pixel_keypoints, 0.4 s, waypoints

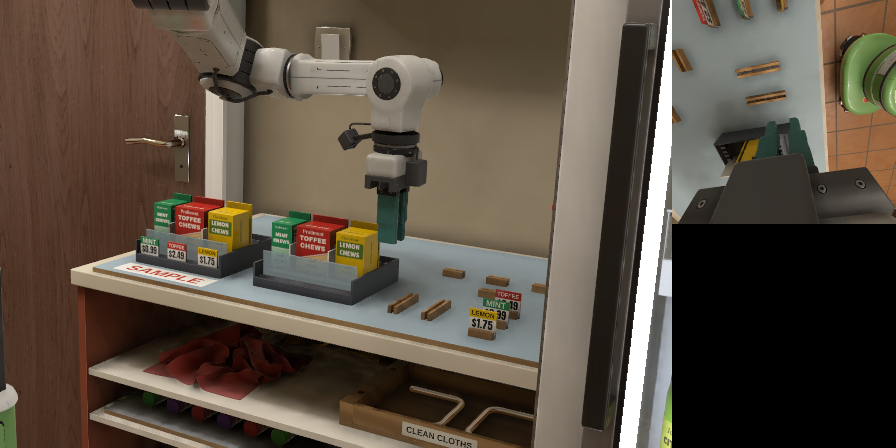R 83 14 1339, -3 97 24, -49 20 -85, 16. Base. Camera 436, 4 -97 -22

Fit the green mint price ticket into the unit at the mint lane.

R666456473663573473656581472 B500500500
